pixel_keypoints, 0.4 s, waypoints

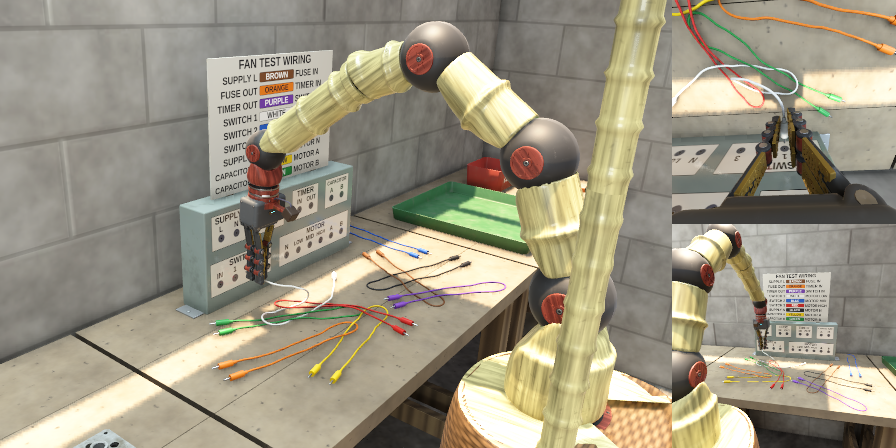R -168 105 1371, -10 92 39, -61 26 -75, 11. Base. Camera 681, 4 -94 -35

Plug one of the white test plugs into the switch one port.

R419509518419581514412585520 B500500501
